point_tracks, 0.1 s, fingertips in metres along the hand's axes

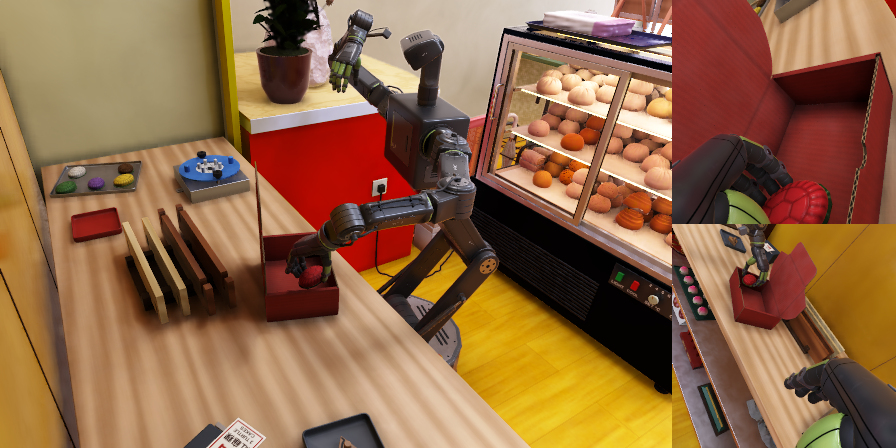R 45 -473 1651, -6 88 48, -43 41 -81, 96, tips 15 -12 123, 21 106 124, 4 106 125, -13 107 122, -28 104 102. L -59 121 1196, -3 85 53, 83 32 -47, 47, tips 16 -14 124, 21 -76 125, 4 -76 125, -12 -73 122, -28 -90 109. Base. Camera 820, 3 -85 -52
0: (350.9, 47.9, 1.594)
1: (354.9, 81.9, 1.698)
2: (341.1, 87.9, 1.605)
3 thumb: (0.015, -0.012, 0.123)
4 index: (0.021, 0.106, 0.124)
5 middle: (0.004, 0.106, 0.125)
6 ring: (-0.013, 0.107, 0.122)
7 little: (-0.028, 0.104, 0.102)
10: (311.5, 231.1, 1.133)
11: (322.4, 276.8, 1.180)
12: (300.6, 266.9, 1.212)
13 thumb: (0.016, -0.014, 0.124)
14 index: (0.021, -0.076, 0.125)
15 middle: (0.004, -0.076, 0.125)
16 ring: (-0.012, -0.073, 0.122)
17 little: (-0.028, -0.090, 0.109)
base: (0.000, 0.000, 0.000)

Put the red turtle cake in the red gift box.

0: (350.9, 47.9, 1.594)
1: (354.9, 81.9, 1.698)
2: (341.1, 87.9, 1.604)
10: (311.9, 240.7, 1.148)
11: (320.2, 284.4, 1.199)
12: (303.4, 276.6, 1.223)
13 thumb: (0.016, -0.019, 0.124)
14 index: (0.021, -0.073, 0.125)
15 middle: (0.004, -0.075, 0.125)
16 ring: (-0.012, -0.072, 0.122)
